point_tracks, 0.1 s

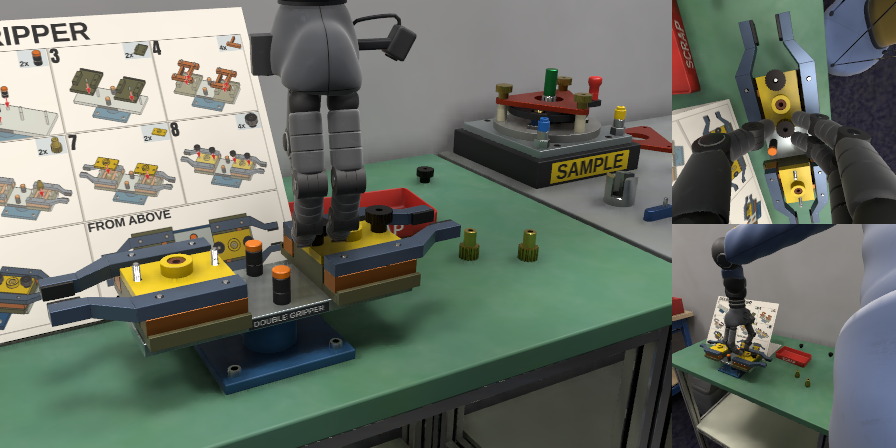R -17 -10 662, 1 93 37, 23 36 -90, 21, tips 0 -23 176, 15 19 178, -15 20 178. Camera 362, 0 -93 -38
0: (312.5, 72.5, 0.617)
1: (310.1, 203.7, 0.681)
2: (319.9, 220.2, 0.644)
3: (0.000, -0.023, 0.176)
4: (0.015, 0.019, 0.178)
5: (-0.015, 0.020, 0.178)

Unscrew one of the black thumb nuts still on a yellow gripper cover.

0: (313.5, 74.0, 0.617)
1: (320.1, 204.1, 0.682)
2: (310.4, 222.0, 0.643)
3: (0.000, -0.024, 0.176)
4: (0.015, 0.022, 0.178)
5: (-0.015, 0.022, 0.178)
